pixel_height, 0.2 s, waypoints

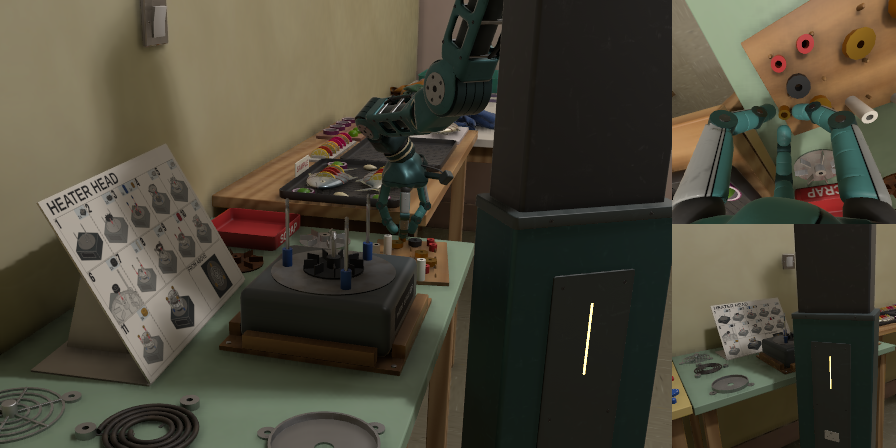R 142 482 1510, 0 100 0, -88 0 -47, 23, tips 0 -20 152, 17 10 152, -17 10 152. Base. Camera 517, 0 30 95, 100 -1 0

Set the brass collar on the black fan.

R402233023500500500501t500500500i500500500m500500500 B500500500
